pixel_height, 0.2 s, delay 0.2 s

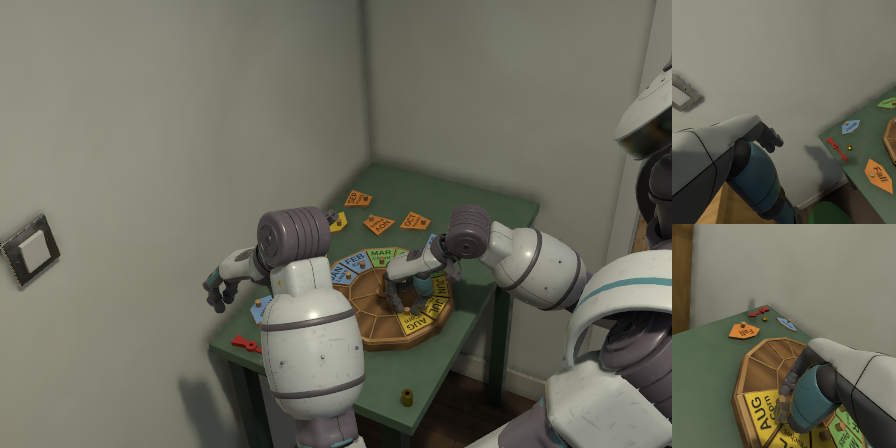R 66 1152 1161, -3 100 -1, -93 -3 37, 3, tips 21 41 152, 25 73 155, 9 56 78. L -202 890 905, 0 100 0, 87 0 -50, 119, tips 21 14 152, 30 -130 154, 6 -130 154. Base. Camera 1205, -5 62 79, 100 8 0

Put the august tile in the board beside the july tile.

R406305055500500500507t500494500i499504500m500500500 L257310315 B500500500
